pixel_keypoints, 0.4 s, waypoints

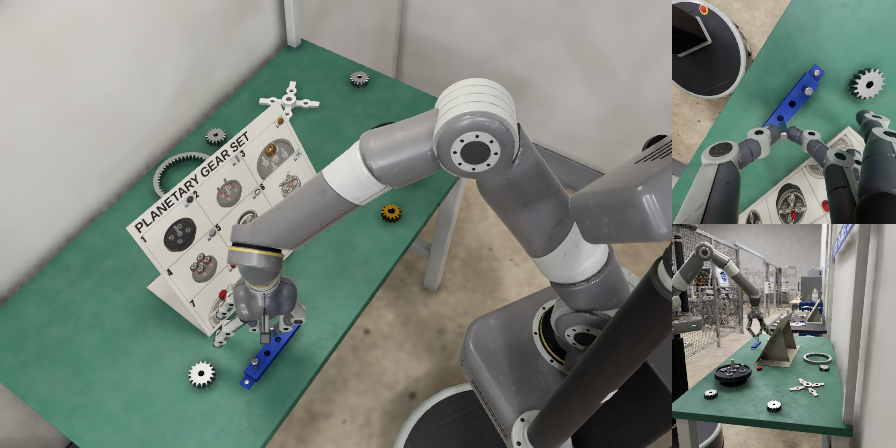R -125 199 1221, 0 58 81, -100 2 -1, 7, tips 0 -17 175, 30 101 173, 0 13 178, -30 101 174. Base. Camera 1199, -1 -58 -82

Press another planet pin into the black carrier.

R460540528467588526457589526t500506498i500494502m500491496r500497501 B500500500
